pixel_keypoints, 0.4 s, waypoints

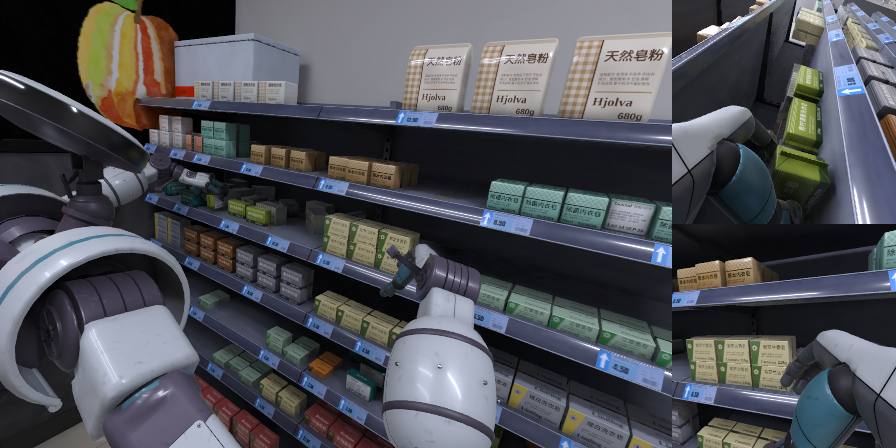R 144 128 812, -41 47 78, 57 -54 63, 74, tips 22 11 153, 30 105 155, 6 106 154. L -520 -114 1482, 42 57 71, -90 19 39, 36, tips 22 -30 153, 30 -83 154, 6 -90 154. Base. Camera 1501, 10 -96 -26

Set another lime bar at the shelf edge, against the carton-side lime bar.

R590549500549599497568560503t500500500i500500500 L360432496377460495385456499t502477494i500515496m500506498 B500500500
